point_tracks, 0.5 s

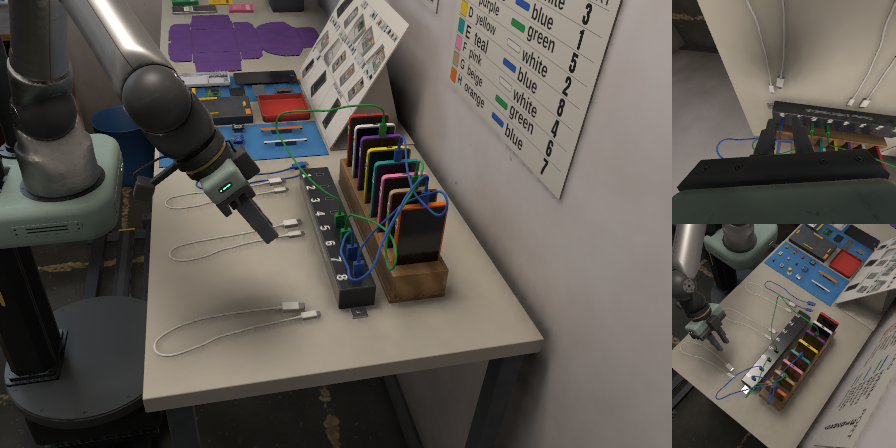R -98 6 813, 50 68 53, -34 -41 85, 22. Base. Camera 621, 4 -81 -59
0: (210.2, 162.9, 0.749)
1: (267.6, 233.7, 0.795)
2: (260.4, 220.9, 0.831)
base: (0.000, 0.000, 0.000)

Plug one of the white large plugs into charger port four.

0: (216.1, 231.8, 0.784)
1: (276.0, 291.1, 0.831)
2: (274.7, 271.6, 0.865)
